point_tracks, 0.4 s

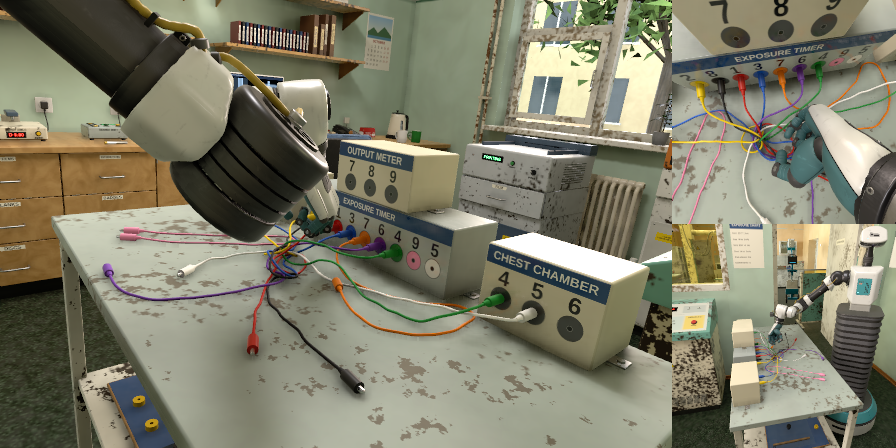R -74 4 799, -58 63 52, 80 55 23, 10, tips 18 29 106, 17 65 108, 7 43 74, -10 41 66, -22 39 59. Base. Camera 1109, 8 -96 -27
0: (332.3, 178.1, 0.737)
1: (285.0, 220.3, 0.795)
2: (299.3, 229.9, 0.802)
3: (0.018, 0.029, 0.106)
4: (0.017, 0.065, 0.108)
5: (0.007, 0.043, 0.074)
6: (-0.010, 0.041, 0.066)
7: (-0.022, 0.039, 0.059)
base: (0.000, 0.000, 0.000)

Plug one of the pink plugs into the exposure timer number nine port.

0: (332.1, 177.6, 0.736)
1: (284.8, 219.9, 0.795)
2: (299.1, 229.5, 0.802)
4: (0.018, 0.066, 0.108)
6: (-0.010, 0.041, 0.065)
7: (-0.021, 0.039, 0.059)
base: (-0.038, -0.011, 0.044)
